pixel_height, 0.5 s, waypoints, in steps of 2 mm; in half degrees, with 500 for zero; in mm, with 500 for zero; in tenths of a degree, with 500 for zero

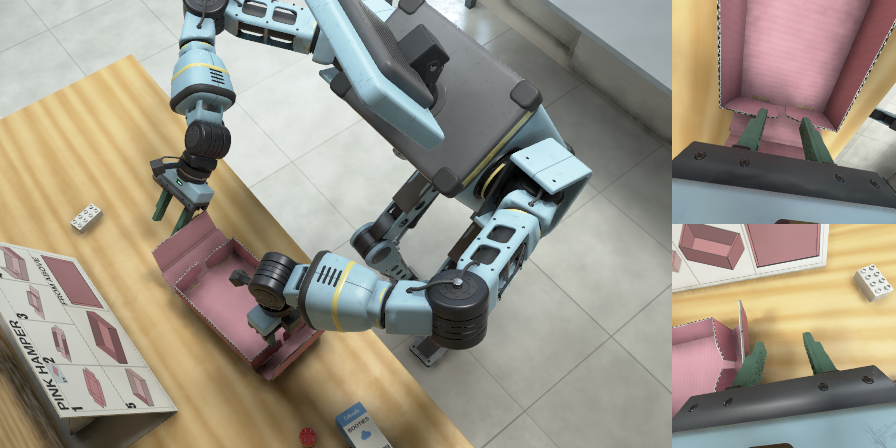R -351 1273 798, -47 74 -49, -71 1 70, 52. L -103 1278 560, 0 100 -1, 70 1 72, 46. Base. Camera 2146, 0 85 53, 100 0 0

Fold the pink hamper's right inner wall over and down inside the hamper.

R166232440500500500501 L280331430500500500495 B500500500
